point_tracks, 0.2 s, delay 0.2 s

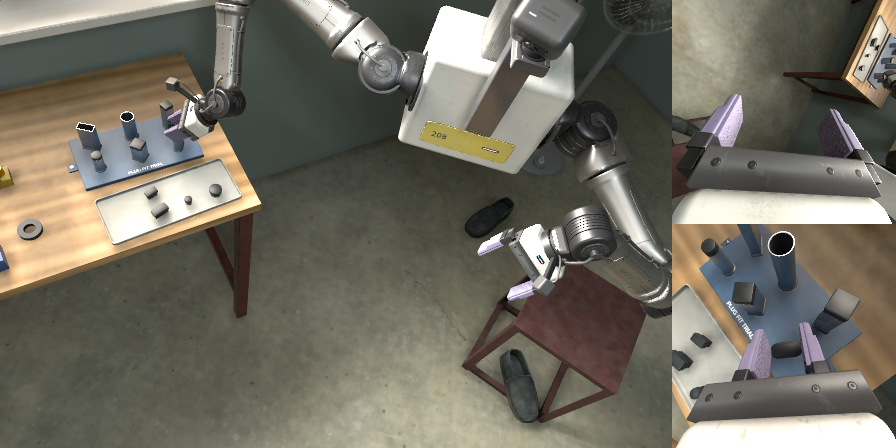R -407 -242 1359, -84 26 48, 3 -86 52, 37. L 313 88 1021, -69 41 60, -56 -82 -8, 94. Camera 1175, 16 -51 -85
0: (208.4, 110.0, 1.301)
1: (171.7, 135.8, 1.344)
2: (175.9, 118.5, 1.373)
10: (559.3, 244.9, 0.950)
11: (483.9, 244.6, 1.017)
12: (516.0, 293.7, 1.026)

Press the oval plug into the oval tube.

0: (208.6, 109.8, 1.299)
1: (171.0, 137.0, 1.338)
2: (176.4, 116.1, 1.374)
10: (559.4, 245.0, 0.949)
11: (483.9, 244.7, 1.016)
12: (516.1, 293.8, 1.025)
